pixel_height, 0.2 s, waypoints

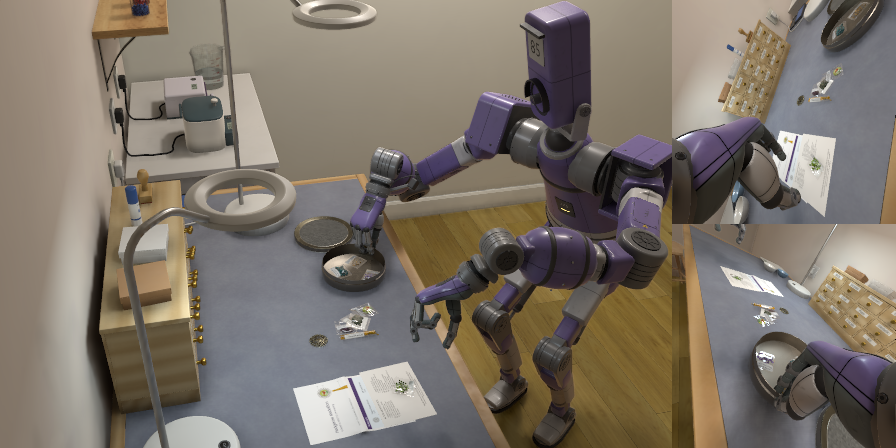R 84 1018 1453, 5 100 -3, -60 0 -80, 0, tips 15 38 124, 23 52 125, 6 53 125, -10 42 56. L 183 922 1012, -13 90 -41, 95 -1 -31, 28, tips 15 -16 125, 15 -76 126, 6 -43 74, -10 -40 66. Camera 1049, 0 54 84, 100 0 0

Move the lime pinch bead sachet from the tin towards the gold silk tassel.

R371249031500510500500t501511496i499493497m500494497r500499500 L430337127500500500501t500500500m499500500r500500500
